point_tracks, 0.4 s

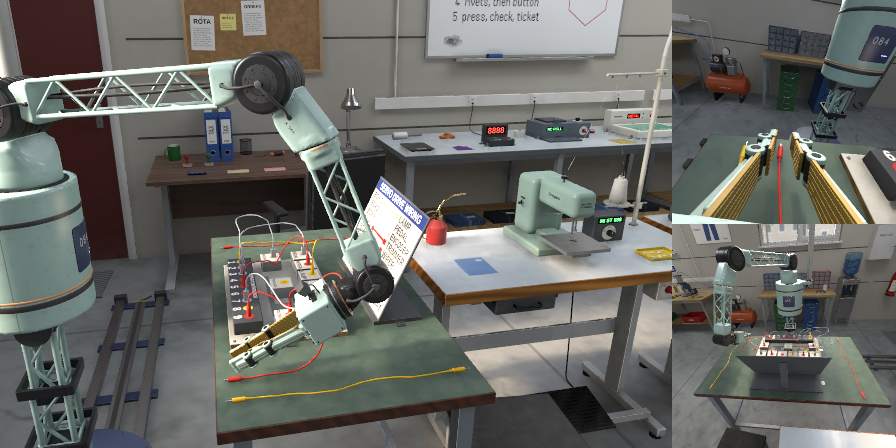R -208 296 1245, -86 51 6, -14 -34 93, 27. Base. Camera 1556, 0 -94 -34
0: (287.3, 328.7, 1.238)
1: (241.3, 361.8, 1.223)
2: (241.6, 350.0, 1.267)
base: (0.000, 0.000, 0.000)

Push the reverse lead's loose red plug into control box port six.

0: (286.7, 332.1, 1.245)
1: (241.2, 365.7, 1.228)
2: (241.1, 353.9, 1.272)
